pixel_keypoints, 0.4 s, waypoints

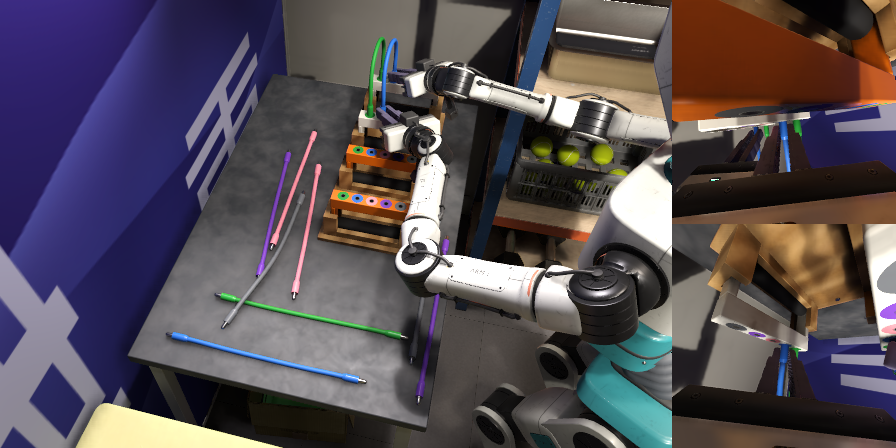R 156 -385 1586, -46 -27 85, -85 40 -33, 15. L 118 -271 1495, -35 -47 81, -93 28 -23, 13. Base. Camera 1120, 0 -64 -77

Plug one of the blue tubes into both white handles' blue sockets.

R585281499566273501551281498 L569357499539335499555329500 B500500500
